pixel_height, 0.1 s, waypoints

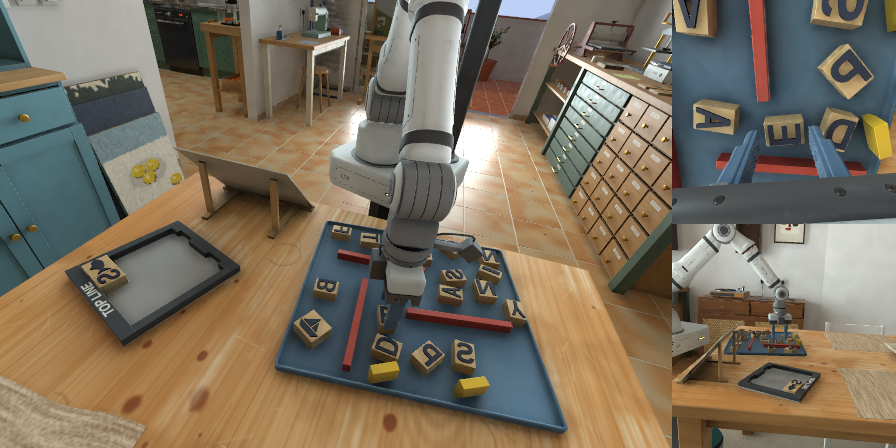R 121 415 340, 0 100 -1, -5 -1 -100, 50. Base. Camera 460, 5 59 80, 100 -8 0

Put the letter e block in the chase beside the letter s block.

R387310036500501500500 B500500500
